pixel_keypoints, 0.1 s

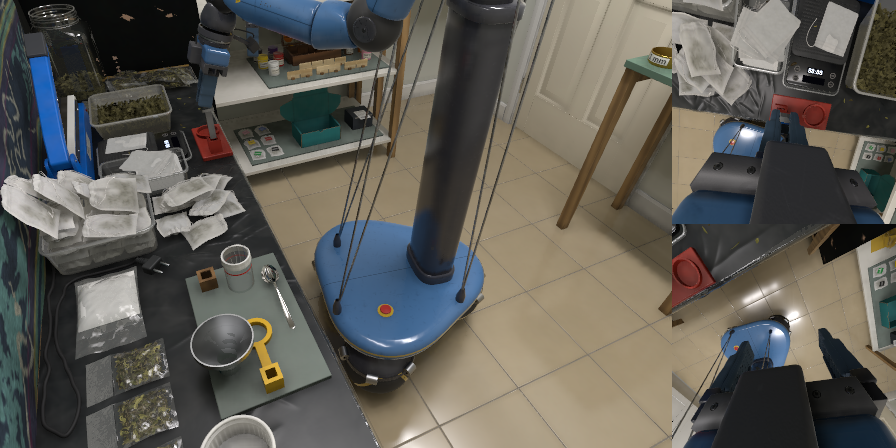R -223 -479 1188, -10 75 65, -17 -66 73, 94. L -290 -276 984, -32 79 53, -40 -62 68, 13. Base. Camera 595, 1 -75 -66

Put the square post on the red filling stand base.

R415158500 L379238507369316502371322512 B500500500
